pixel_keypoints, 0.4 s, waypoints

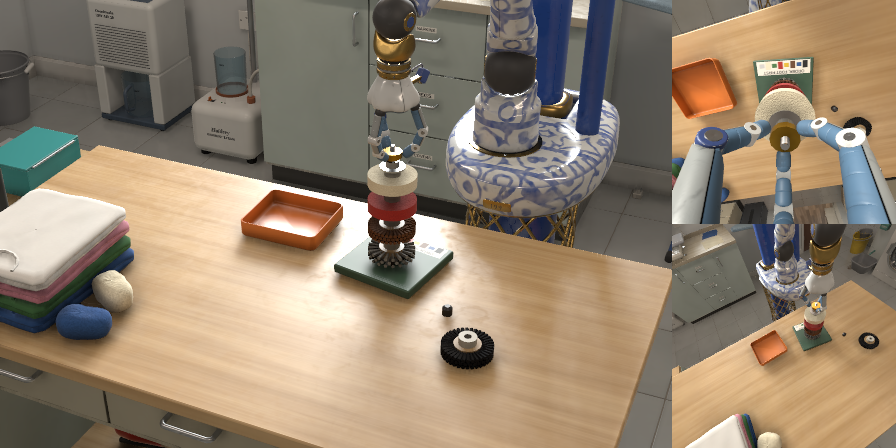R 103 -135 1860, 2 85 52, 36 48 -80, 34, tips 0 -26 145, 22 13 145, -22 12 145. Base. Camera 1105, -2 -86 -52

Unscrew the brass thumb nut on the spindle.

R556297500562381498549397502t500500500i499500500m501500500 B500500500
